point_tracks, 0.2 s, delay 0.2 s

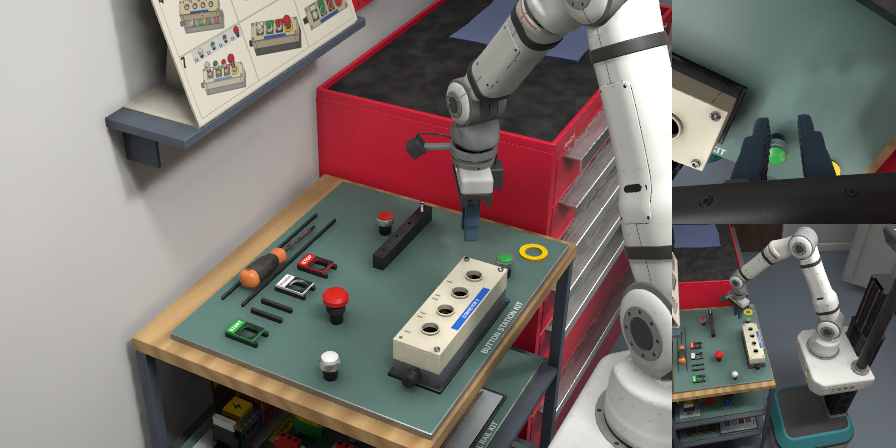R 209 6 1643, 3 84 55, -2 -55 84, 22. Base. Camera 1799, -3 -84 -54
0: (471.9, 160.1, 1.578)
1: (470.3, 234.2, 1.625)
2: (466.9, 219.4, 1.661)
base: (0.000, 0.000, 0.000)

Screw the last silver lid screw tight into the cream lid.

0: (442.9, 139.5, 1.653)
1: (451.7, 207.9, 1.708)
2: (430.1, 199.8, 1.731)
